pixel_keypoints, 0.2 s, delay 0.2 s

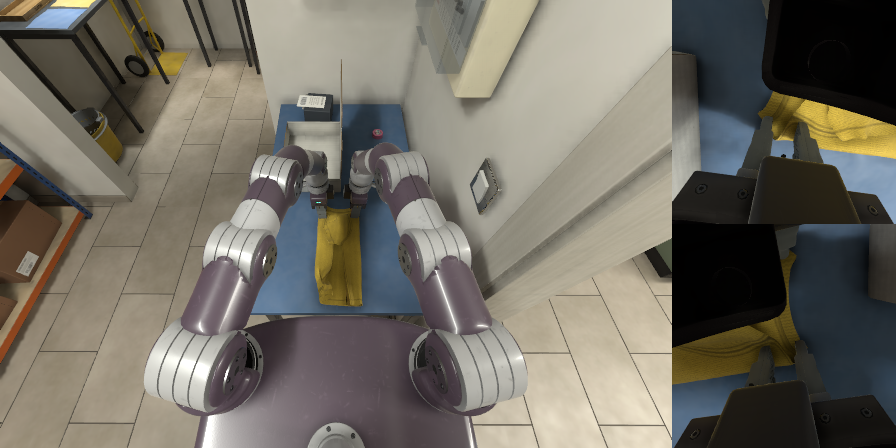R 63 -46 986, -8 56 82, 2 -83 56, 27. L -46 -45 987, 7 57 82, 0 82 -57, 27. Base. Head 0 58. Camera 830, 0 -53 -85

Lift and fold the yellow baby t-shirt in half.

R522445503517486506517474500 L481445503486486506486474500 B500500500
